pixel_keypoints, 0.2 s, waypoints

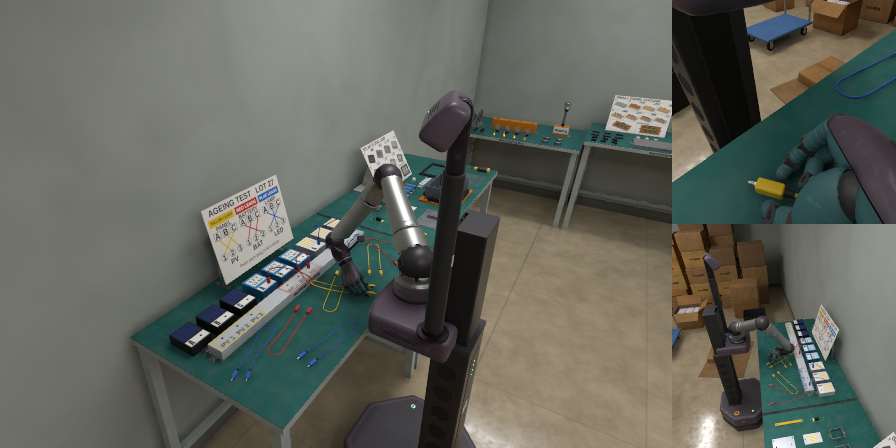R 123 261 1689, 61 72 34, -8 47 -88, 11, tips 16 29 124, 15 65 125, 6 44 74, -10 40 66, -21 39 59. Base. Camera 1040, 0 -88 -47

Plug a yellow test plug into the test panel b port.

R512569501531598498531603504t499504500i500497500m500500500r500500500l500500500 B500500500
